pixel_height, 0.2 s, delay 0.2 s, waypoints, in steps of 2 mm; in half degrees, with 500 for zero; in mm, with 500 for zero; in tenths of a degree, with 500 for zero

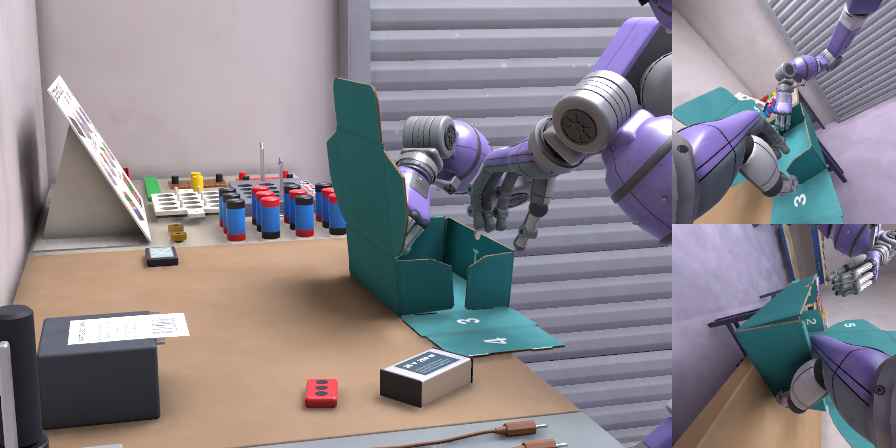R 62 353 1420, -61 78 -14, 23 1 -97, 8, tips 11 36 123, 21 59 124, 3 60 125, -12 60 122. L 209 259 1173, -16 96 24, 42 28 -86, 34, tips 15 -22 124, 21 -71 126, 4 -72 125, -12 -73 121. Base. Camera 1197, 0 21 98, 100 1 0

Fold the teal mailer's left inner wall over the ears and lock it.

R382253424505497471531t503482501i500519501m500517500r500516500 L580260454526486510497t500499500i500501500m500502500r500501500 B500500500
